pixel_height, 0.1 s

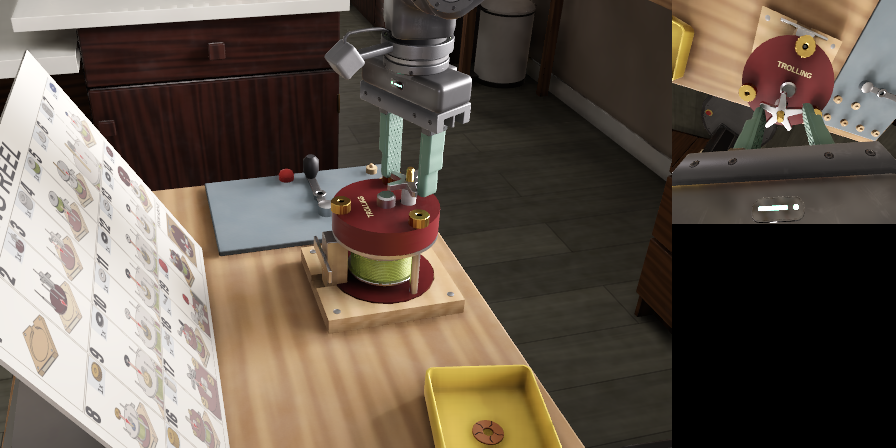R 80 375 701, 0 100 0, -63 0 77, 44. Camera 515, 0 53 85, 100 -1 0

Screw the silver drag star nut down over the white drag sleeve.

R408173140500499500510
